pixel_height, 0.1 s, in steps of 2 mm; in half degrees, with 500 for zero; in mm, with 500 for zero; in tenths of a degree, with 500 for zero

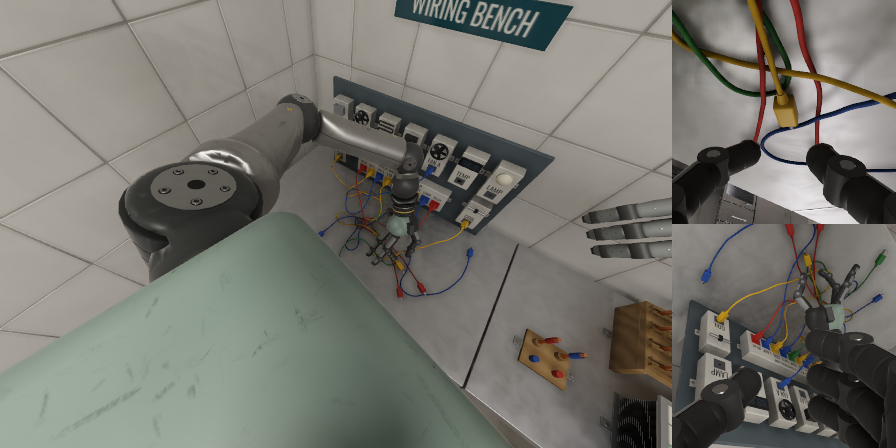R 391 273 161, -25 89 37, -96 -18 -20, 27, tips 0 -23 145, 23 21 146, 0 21 146, -23 21 146. L 209 661 309, 9 86 -50, 97 3 23, 27, tips 0 23 145, 23 -102 129, 0 -22 146, -23 -100 131. Base. Camera 1572, 0 84 54, 100 0 0

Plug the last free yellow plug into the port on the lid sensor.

R612231649500500500499t500500500i500500500m500500500r500500500 L401254454500494500497t500498500i500500500m500503500r500498498
